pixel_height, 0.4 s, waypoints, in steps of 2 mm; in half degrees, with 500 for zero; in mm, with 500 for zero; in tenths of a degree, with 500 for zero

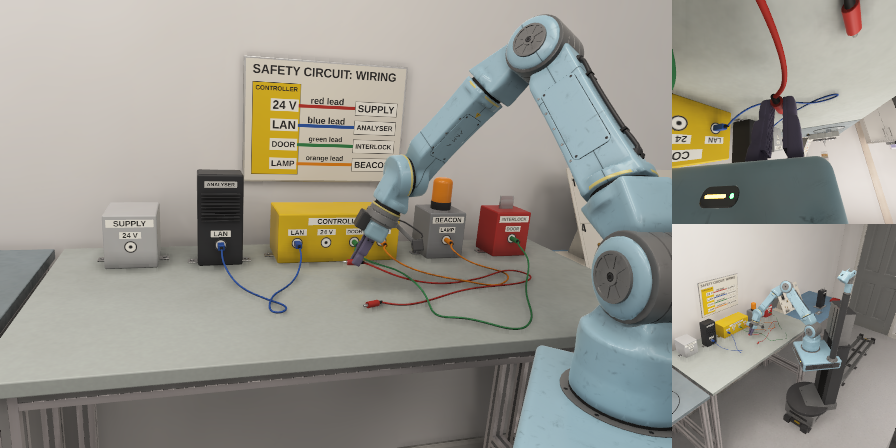R 64 336 1017, -43 90 -6, 12 -1 -99, 11. Base. Camera 1230, 1 25 97, 100 -6 0

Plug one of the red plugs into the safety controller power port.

R348245454500552500489 B500500500
